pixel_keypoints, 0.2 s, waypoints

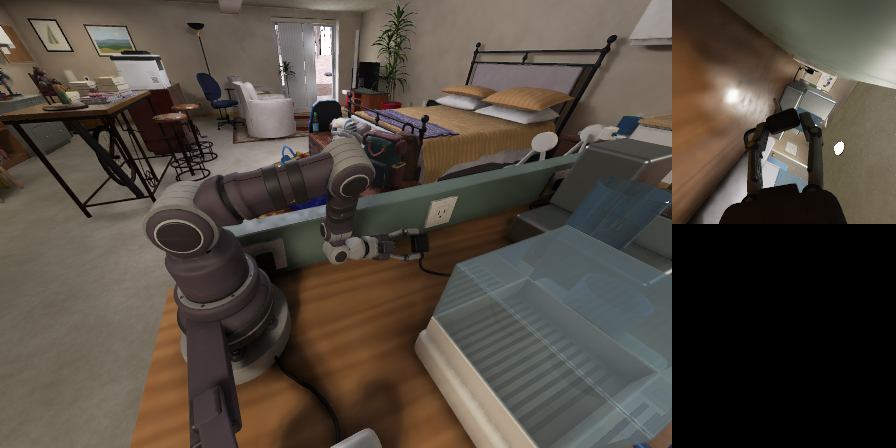R 171 45 501, 90 -3 43, -5 -100 5, 40. Camera 401, 0 -80 -60

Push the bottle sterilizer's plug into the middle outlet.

R553535519591522535592509519
